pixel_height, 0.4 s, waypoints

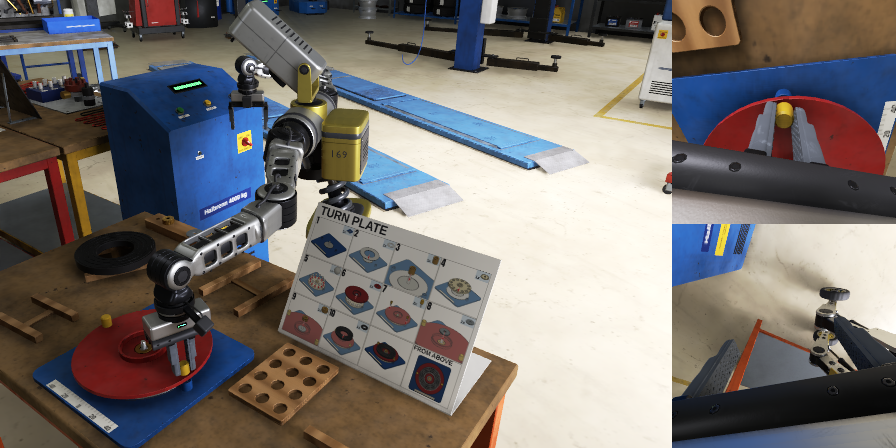R -300 611 1977, 0 100 0, 100 0 6, 104. L -278 728 846, 0 100 -1, -82 0 -57, 18. Base. Camera 793, 1 45 89, 100 -1 0

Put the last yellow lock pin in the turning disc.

R248125182 L183365065500500500540 B500500500
